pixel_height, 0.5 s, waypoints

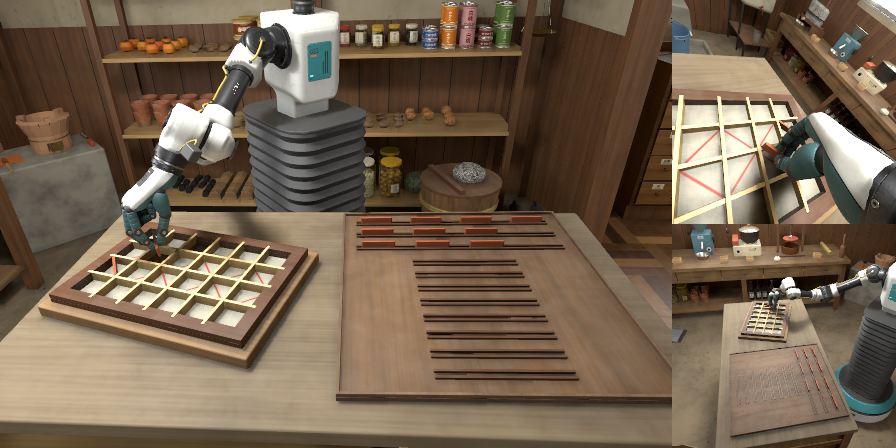R -356 458 753, 8 99 -11, -86 1 -50, 0, tips 16 41 124, 22 57 125, 5 55 124, -9 38 59, -21 38 55. Base. Camera 531, -1 50 87, 100 3 0

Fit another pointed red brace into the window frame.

R155242067490497509499t501513495i499495498m499495497r500500500l501500500 B500500500
